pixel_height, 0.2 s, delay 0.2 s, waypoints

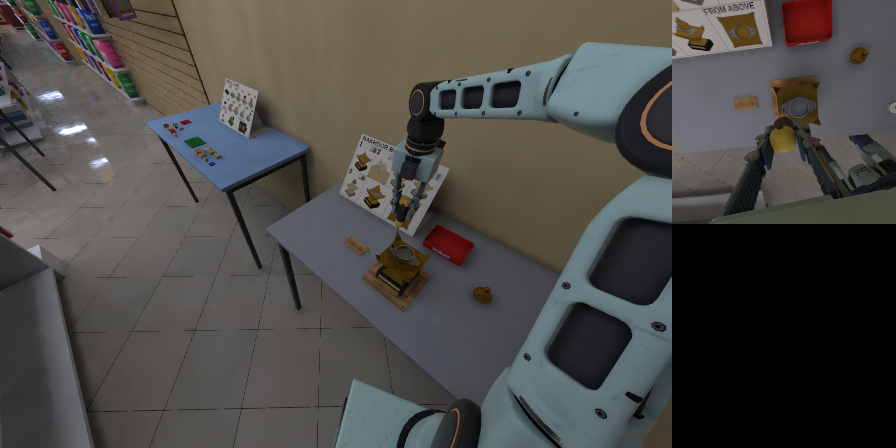R 186 440 484, 0 100 0, 82 0 -58, 31. Base. Camera 749, 0 72 70, 100 0 0

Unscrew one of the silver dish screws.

R402206317500578500491 B500500500
